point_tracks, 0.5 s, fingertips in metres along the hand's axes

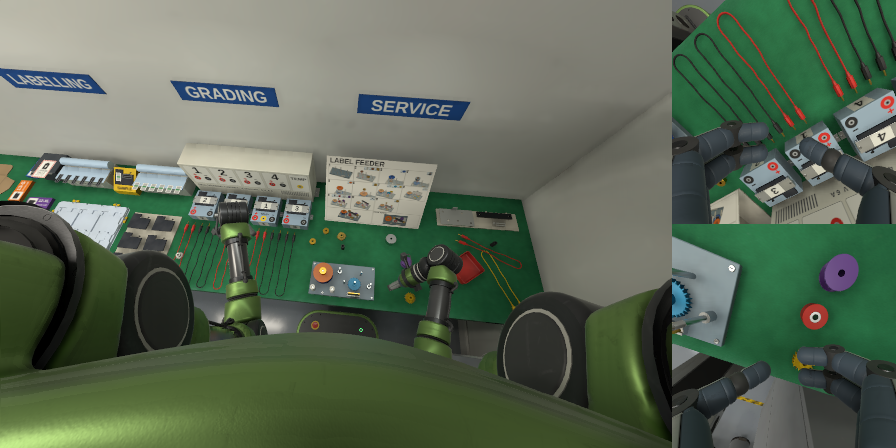R 247 222 909, -2 42 91, 94 -31 16, 24, tips 0 -21 129, 12 20 131, -12 20 131. L -338 23 919, 0 42 91, -70 -65 31, 28, tips 0 23 129, 12 -22 131, -12 -22 130. Base. Camera 1010, 0 -42 -91
0: (411.5, 275.8, 0.800)
1: (396.5, 285.1, 0.905)
2: (407.2, 281.0, 0.912)
3 thumb: (0.000, -0.021, 0.129)
4 index: (0.012, 0.020, 0.131)
5 middle: (-0.012, 0.020, 0.131)
10: (232.2, 214.4, 0.810)
11: (240.7, 224.9, 0.926)
12: (248.2, 233.3, 0.911)
13 thumb: (0.000, 0.023, 0.129)
14 index: (0.012, -0.022, 0.131)
15 middle: (-0.012, -0.022, 0.130)
base: (0.000, 0.000, 0.000)

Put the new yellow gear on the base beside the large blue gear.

0: (420.3, 291.3, 0.844)
1: (405.3, 298.8, 0.949)
2: (415.4, 294.6, 0.956)
4 index: (0.012, 0.020, 0.130)
5 middle: (-0.012, 0.020, 0.130)
10: (232.2, 214.4, 0.810)
11: (240.7, 224.9, 0.926)
12: (248.1, 233.3, 0.911)
15 middle: (-0.012, -0.021, 0.130)
